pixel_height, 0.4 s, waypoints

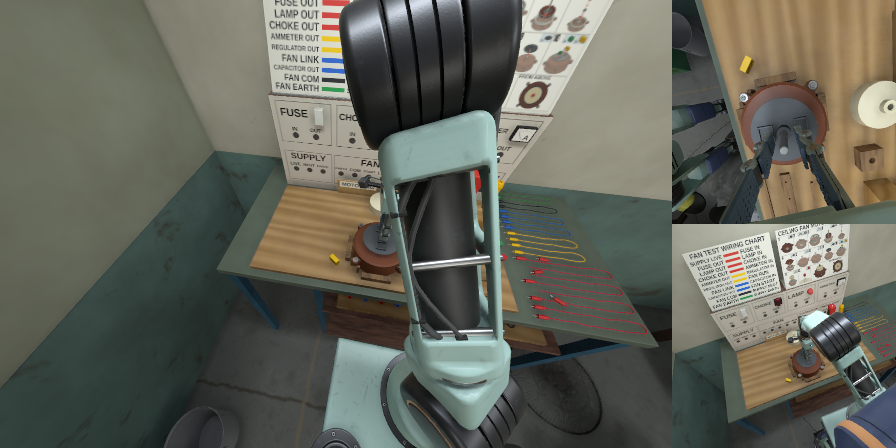R 150 561 428, 0 100 0, 11 0 99, 35. Base. Camera 722, 0 78 63, 100 0 0

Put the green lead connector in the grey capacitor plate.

R387219209500498500500 B500500500
